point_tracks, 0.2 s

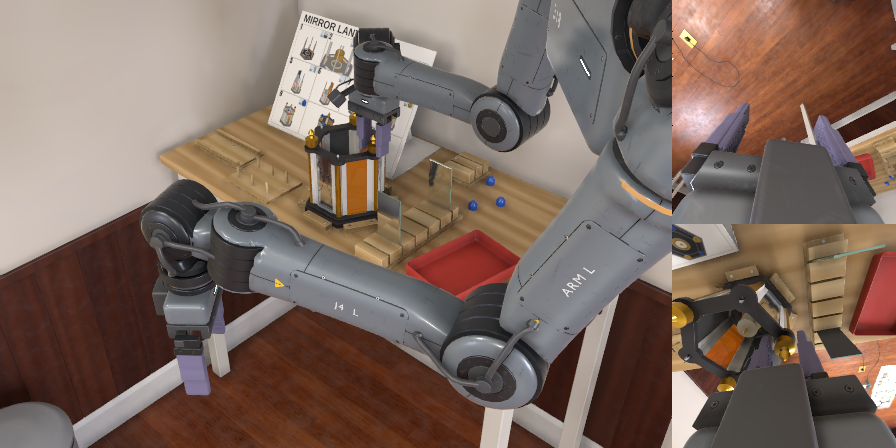R 76 -157 1485, 3 81 58, 71 39 -58, 37. L -164 164 929, 3 81 58, 5 -58 81, 94. Base. Camera 917, -3 -81 -58
0: (372.8, 90.1, 1.415)
1: (362.3, 140.2, 1.502)
2: (383.2, 149.5, 1.469)
10: (191.5, 279.8, 0.859)
11: (213.1, 321.5, 0.975)
12: (195.7, 387.4, 0.883)
base: (0.000, 0.000, 0.000)

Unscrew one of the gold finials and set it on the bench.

0: (372.8, 90.0, 1.415)
1: (367.9, 138.2, 1.507)
2: (377.4, 151.4, 1.463)
10: (191.2, 279.9, 0.859)
11: (212.9, 321.6, 0.975)
12: (195.4, 387.6, 0.883)
